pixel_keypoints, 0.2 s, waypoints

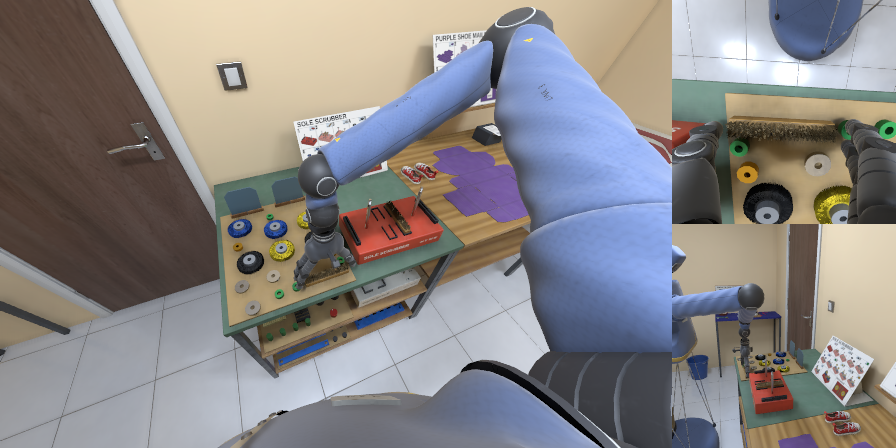R -33 150 740, 0 68 73, -93 27 -25, 152, tips 0 -92 176, 15 91 178, -15 91 178. Head -12 47. Camera 1451, 0 -68 -73

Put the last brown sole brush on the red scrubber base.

R488537506t500500500i500500499m500500500
